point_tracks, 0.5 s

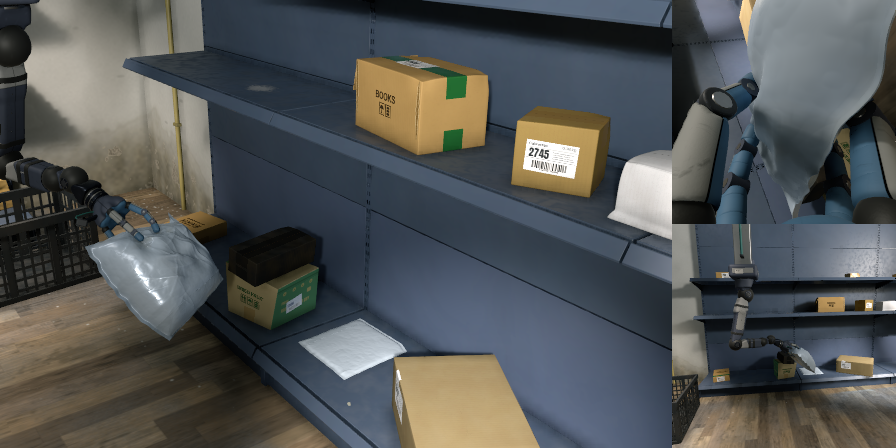R -488 37 1813, 76 60 -24, 7 29 96, 74, tips 0 -36 155, 37 25 151, 9 53 155, -41 -3 154. Base. Camera 1217, 1 -93 -38
0: (107.9, 209.2, 1.841)
1: (134.5, 232.7, 1.768)
2: (146.6, 242.7, 1.858)
3: (0.000, -0.036, 0.155)
4: (0.037, 0.025, 0.151)
5: (0.009, 0.053, 0.155)
6: (-0.041, -0.003, 0.154)
base: (0.000, 0.000, 0.000)

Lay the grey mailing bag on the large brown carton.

0: (107.7, 209.0, 1.842)
1: (135.3, 233.1, 1.776)
2: (145.6, 241.6, 1.851)
3: (0.000, -0.008, 0.146)
4: (0.017, 0.010, 0.149)
5: (0.000, 0.032, 0.154)
6: (-0.021, 0.000, 0.150)
base: (0.000, -0.010, 0.000)
